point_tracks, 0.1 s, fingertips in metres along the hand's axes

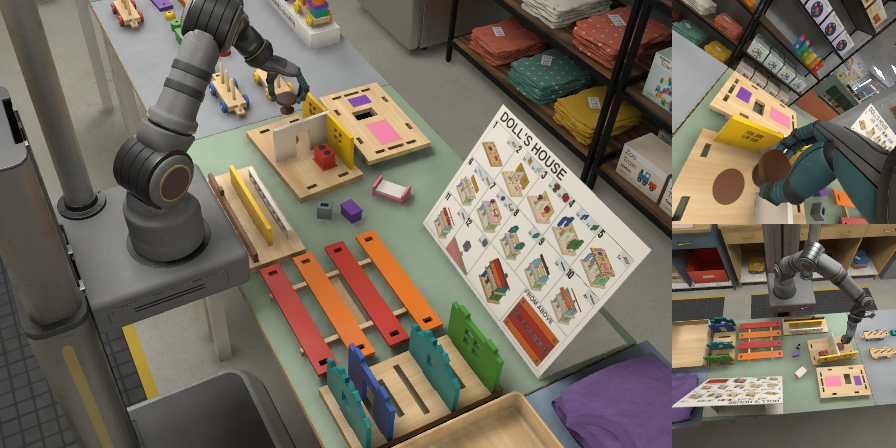R -108 -282 1657, 1 72 70, 100 0 -1, 40, tips 13 11 104, 20 63 106, 5 64 106. Base. Camera 1103, 0 -71 -70
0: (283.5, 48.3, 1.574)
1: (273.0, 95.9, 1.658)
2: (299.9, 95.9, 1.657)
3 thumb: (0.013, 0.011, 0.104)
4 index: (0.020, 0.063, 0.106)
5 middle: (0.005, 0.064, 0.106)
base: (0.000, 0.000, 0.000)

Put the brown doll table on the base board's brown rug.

0: (282.3, 71.4, 1.622)
1: (275.4, 116.5, 1.706)
2: (295.2, 116.3, 1.706)
3 thumb: (0.014, 0.020, 0.104)
4 index: (0.020, 0.059, 0.105)
5 middle: (0.005, 0.059, 0.105)
